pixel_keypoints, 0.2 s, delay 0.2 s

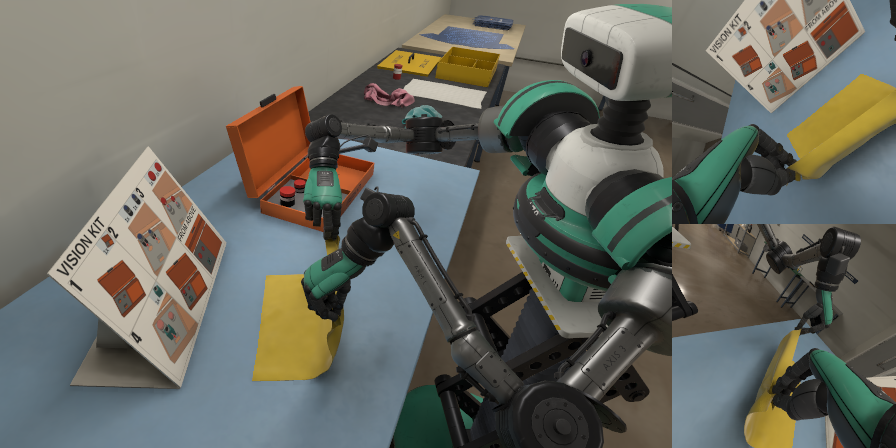R -13 20 939, -4 89 46, 7 46 -88, 0, tips 16 39 125, 23 50 125, 7 49 126, -10 43 56, -22 42 51. L -8 150 755, 10 85 51, 99 -11 -2, 0, tips 17 -40 125, 27 -51 126, 6 -43 123, -10 -43 56, -22 -42 51. Base. Camera 1555, 6 -82 -57

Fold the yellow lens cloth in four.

R504450518505522520505531515t503531486i496488494m498486492r500500500l500500500 L500563522515643520504645521t501470485i492516493m498510494r499500500l500500500
